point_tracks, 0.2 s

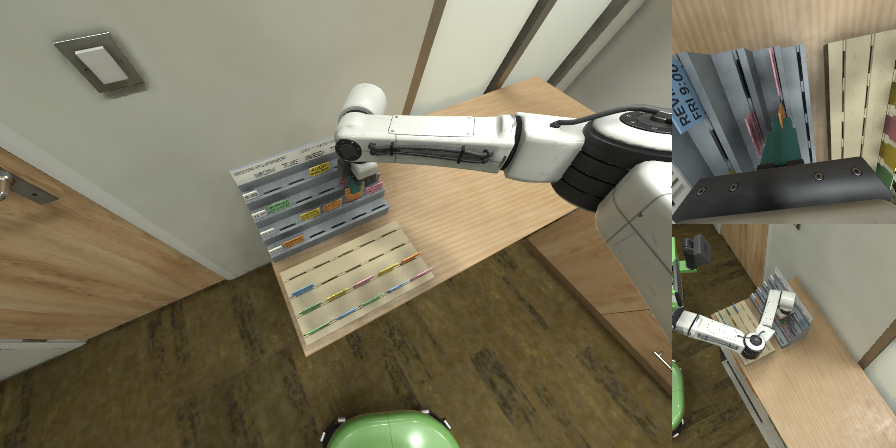R 51 -99 608, 0 47 88, 44 79 -42, 1. Base. Head -4 62. Camera 595, 0 -47 -88
0: (357.5, 153.7, 0.502)
1: (351.8, 183.8, 0.612)
2: (355.5, 189.4, 0.604)
base: (0.000, 0.000, 0.000)
head: (-0.076, 1.081)

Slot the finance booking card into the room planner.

0: (356.7, 161.8, 0.523)
1: (351.5, 189.6, 0.633)
2: (354.8, 194.8, 0.625)
head: (-0.077, 1.081)
